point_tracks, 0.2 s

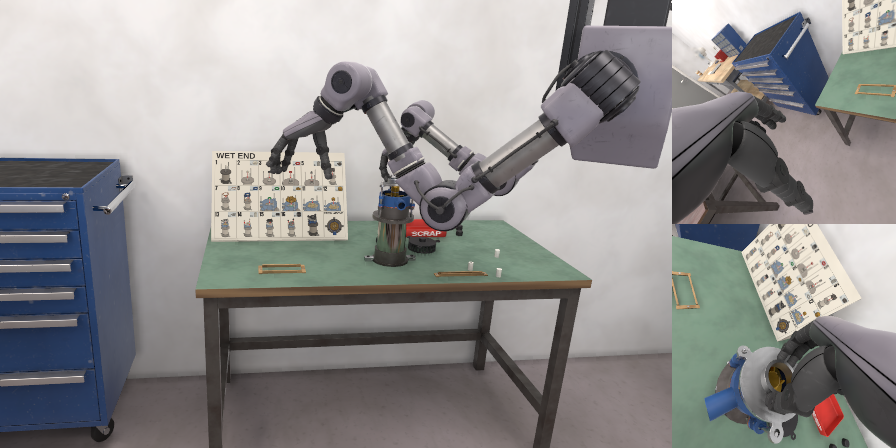R 192 -152 1716, 10 98 20, -72 -7 69, 45, tips 15 16 125, 23 76 125, 5 76 125, -11 40 66, -27 37 60. L -70 -117 1157, -4 95 30, 90 17 -41, 96, tips 15 12 123, 26 -105 124, 5 -106 125, -16 -106 122, -40 -102 103. Base. Camera 653, 4 -95 -30
0: (391.1, 139.2, 1.692)
1: (402.1, 176.4, 1.694)
2: (386.1, 176.3, 1.739)
3: (0.015, 0.016, 0.125)
4: (0.023, 0.076, 0.125)
5: (0.005, 0.076, 0.125)
6: (-0.011, 0.040, 0.066)
7: (-0.027, 0.037, 0.060)
10: (304.5, 114.1, 1.121)
11: (326.8, 173.1, 1.133)
12: (280.7, 166.4, 1.181)
13: (0.015, 0.012, 0.123)
14: (0.026, -0.105, 0.124)
15: (0.005, -0.106, 0.125)
16: (-0.016, -0.106, 0.122)
17: (-0.040, -0.102, 0.103)
base: (0.000, 0.000, 0.000)

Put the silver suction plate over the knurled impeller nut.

0: (391.2, 139.2, 1.692)
1: (400.0, 176.4, 1.700)
2: (388.3, 176.3, 1.733)
3: (0.017, 0.042, 0.119)
4: (0.022, 0.063, 0.123)
5: (0.005, 0.065, 0.122)
6: (-0.011, 0.040, 0.063)
7: (-0.027, 0.037, 0.058)
10: (304.6, 114.1, 1.121)
11: (326.8, 173.1, 1.133)
12: (280.7, 166.4, 1.181)
